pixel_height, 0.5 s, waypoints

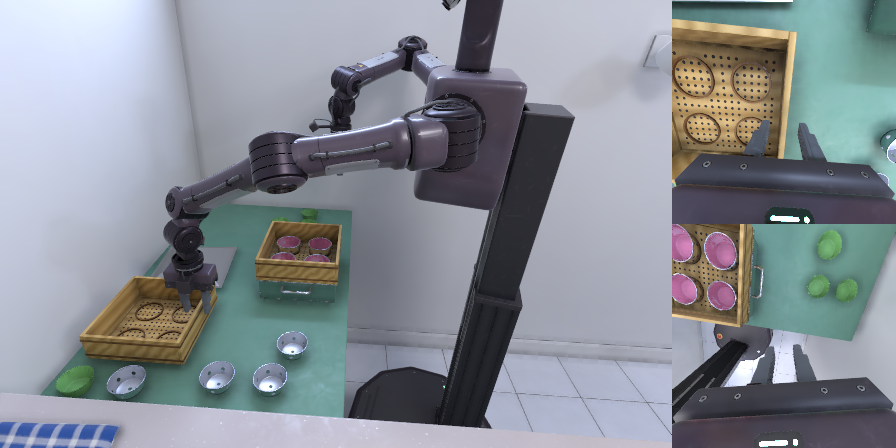R 24 428 1178, -1 100 0, -20 0 98, 25. L -326 633 717, 0 100 0, 100 0 -6, 40. Base. Camera 715, 2 47 88, 100 -3 0

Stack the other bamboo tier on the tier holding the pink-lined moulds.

R338169287 L198316049500500501460 B500500500
